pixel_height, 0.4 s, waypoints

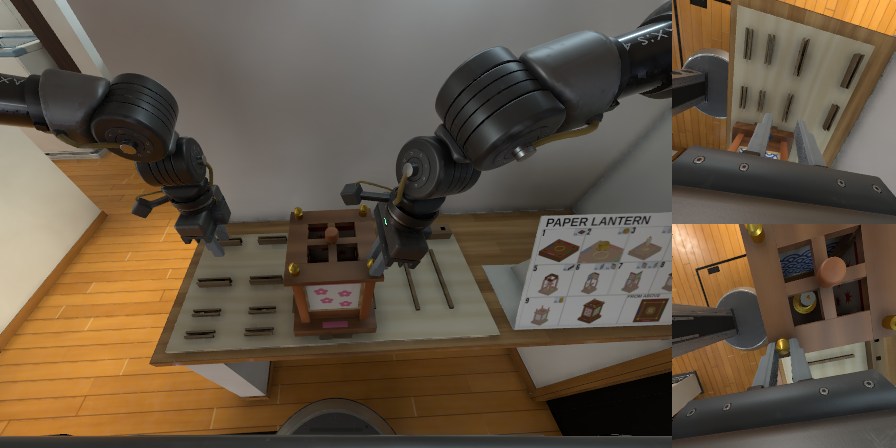R 69 377 246, -24 97 -1, -4 0 100, 17. L -252 428 330, 0 100 1, -5 -1 100, 32. Base. Head 0 48. Camera 657, 0 74 67, 100 1 0

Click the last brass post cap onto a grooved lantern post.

R375263277500500499515 L220243230 B500500500 E499500
